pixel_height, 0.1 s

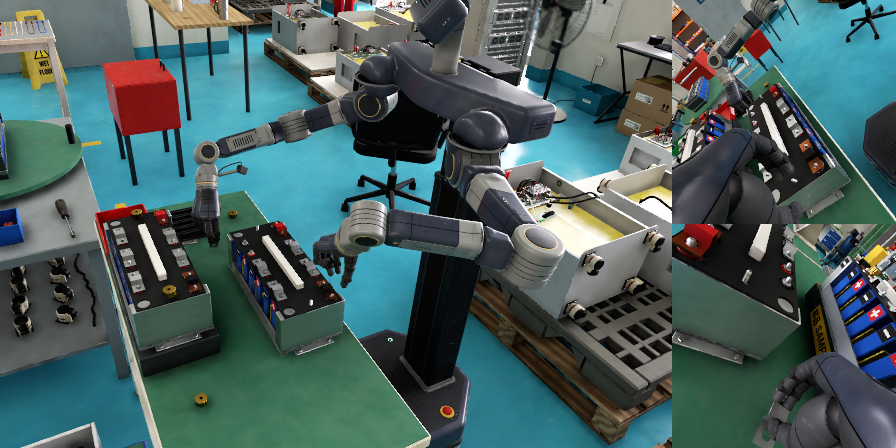R -303 909 1288, -1 100 0, 15 0 -99, 14, tips 15 33 124, 23 63 125, 6 62 125, -10 40 60, -21 39 54. L 48 729 905, 0 100 0, 46 0 -89, 29, tips 15 -25 124, 23 -68 125, 6 -69 125, -10 -41 66, -22 -39 60. Base. Camera 962, 3 55 83, 100 -6 0

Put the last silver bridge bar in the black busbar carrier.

R213232062500500500486t501512496i499494498m500494497r500501498l500500499 L338275233t500500500i500500500m500500500r500500500l500500500 B500500500
